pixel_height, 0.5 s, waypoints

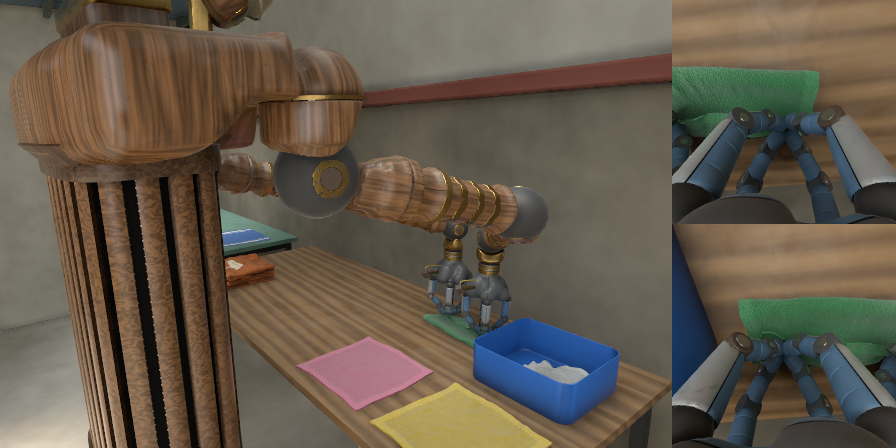R 418 617 1233, -6 100 -3, 29 5 96, 2, tips 0 -11 175, 10 -1 173, 2 11 174, -11 -2 174. L 350 616 1377, -6 100 -3, -95 -5 30, 4, tips 0 15 175, 10 1 172, -1 -9 172, -13 -1 175. Base. Camera 649, -1 22 98, 100 4 0

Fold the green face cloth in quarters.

R480323056501500499498t500511493i483501489m498481487r520502487 L445305057500499499496t500487492i486498491m501514491r519501488 B500500500
